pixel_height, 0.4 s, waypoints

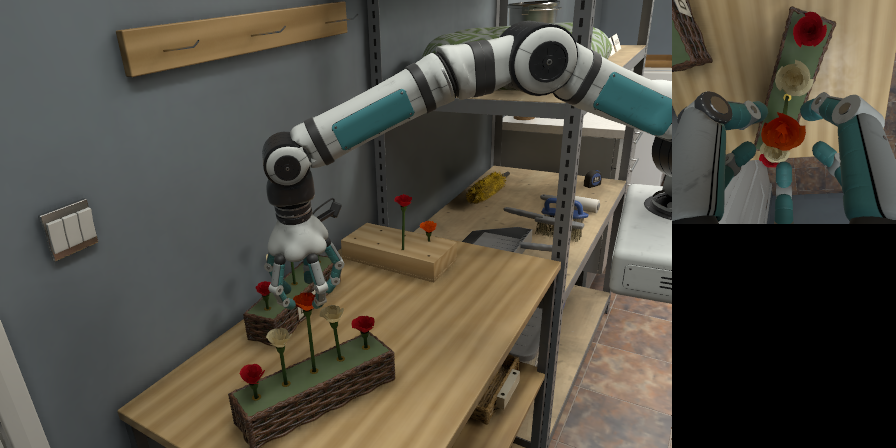R -92 491 834, 2 100 9, -9 9 -99, 61, tips 0 -39 146, 37 -12 147, 23 31 147, -23 31 147, -37 -12 147. Base. Camera 744, -3 40 91, 100 8 0

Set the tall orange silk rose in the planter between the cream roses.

R337262293500500500519t500489500i510497500m506509500r494509500l490497500 B500501500
